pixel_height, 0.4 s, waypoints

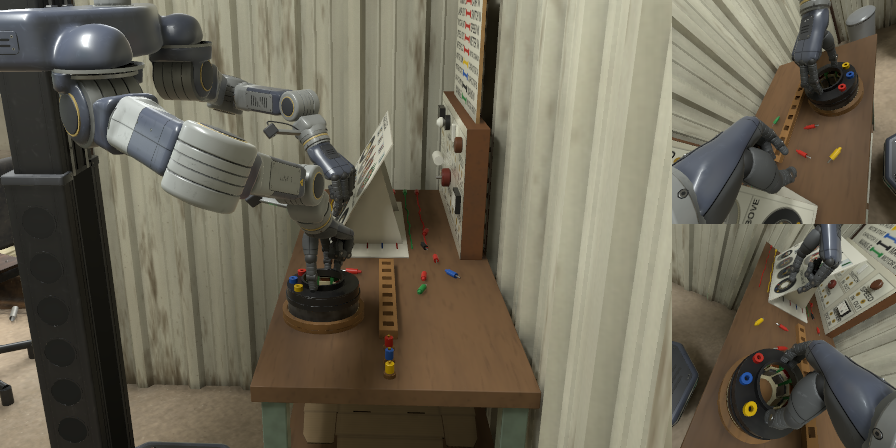R -30 501 1144, 1 100 0, 38 -1 92, 73, tips 14 3 124, 24 91 125, 6 91 125, -10 43 56, -22 42 51. L -18 446 1370, 0 100 0, -66 0 75, 10, tips 15 -29 125, 15 -65 126, 6 -43 74, -10 -40 66, -21 -39 60. Base. Camera 583, 0 33 94, 100 1 0

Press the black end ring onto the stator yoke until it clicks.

R322273085500500500499t500500500i500502500m500501501r500500500l501499500 L329208138500500500501t500499500i501500500m500500500r500500499l500500500 B500500500
